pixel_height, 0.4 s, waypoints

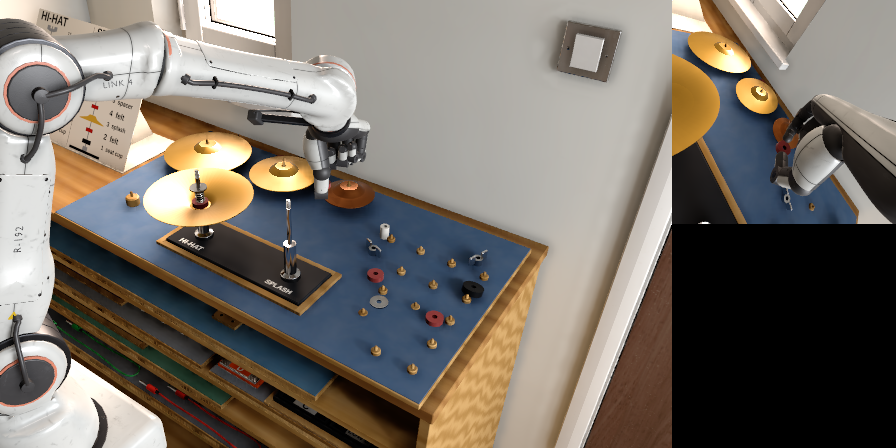R -10 627 1010, 2 100 3, 9 -3 100, 11, tips 24 43 154, 25 87 156, 9 63 91, -15 60 81, -31 58 74. Base. Camera 752, 1 58 82, 100 -2 0

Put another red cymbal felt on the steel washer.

R244167167499493502489t501503499i500497499m500500500r500500500l501500500 B500500500
